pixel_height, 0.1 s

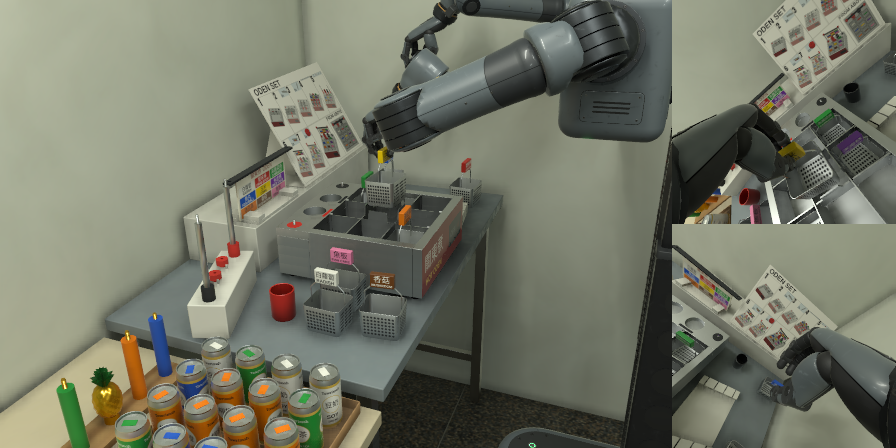R 207 327 1740, 1 100 1, -91 0 42, 27, tips 17 25 124, 25 68 124, 6 68 125, -13 40 66. L 89 455 1441, -1 100 0, 87 1 -49, 8, tips 17 -33 123, 24 -57 125, 6 -57 125, -14 -43 57. Base. Camera 741, -2 40 91, 100 5 0

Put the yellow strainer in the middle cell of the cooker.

R419067414500500500501t500500500i500500500m500501500r500500500 L383153278502496501492t503483494i499510496m500507497r500500500 B500500500
